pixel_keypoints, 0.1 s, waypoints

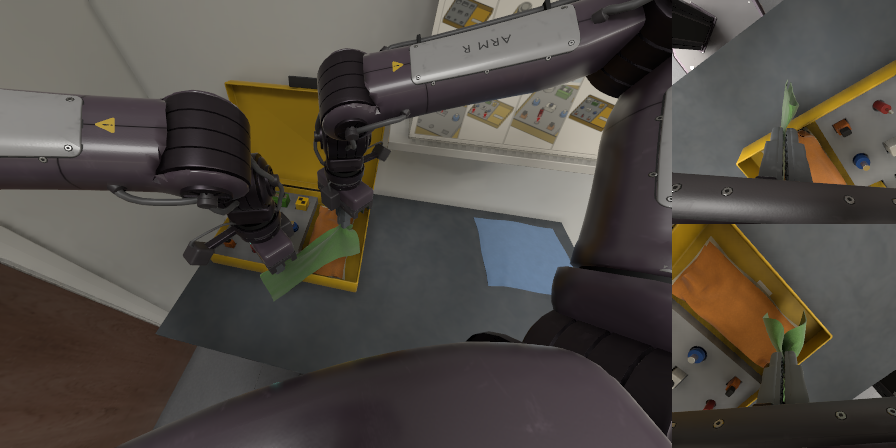R 17 -7 504, 2 62 78, 64 59 -49, 2. L -115 80 436, 1 63 78, -64 -59 49, 2. Base. Head -15 52. Camera 598, 0 -61 -79

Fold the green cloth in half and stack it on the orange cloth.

R505424521504484514508488521 L427496515440547514448561509 B500500500 E505500
